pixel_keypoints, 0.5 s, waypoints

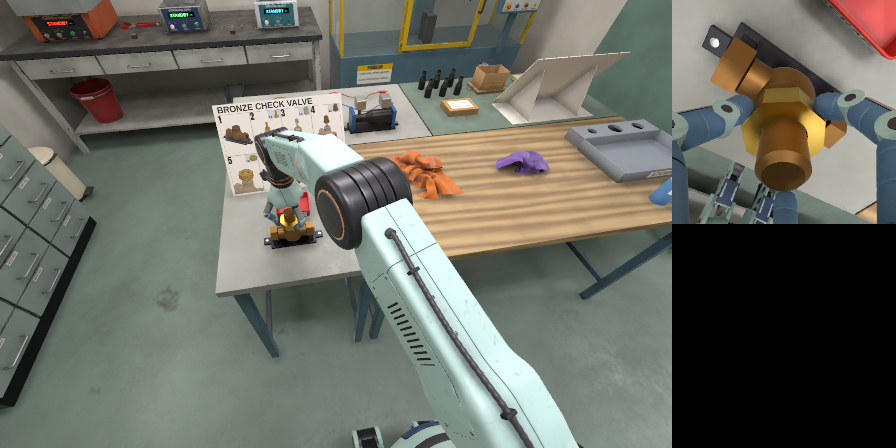R -134 -13 840, 1 64 77, 97 -20 16, 50, tips 0 -33 146, 29 16 146, -28 18 146. Camera 1534, 0 -63 -77

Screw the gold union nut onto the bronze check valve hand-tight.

R447447499444492506463492492t500530485i464481478m535476477
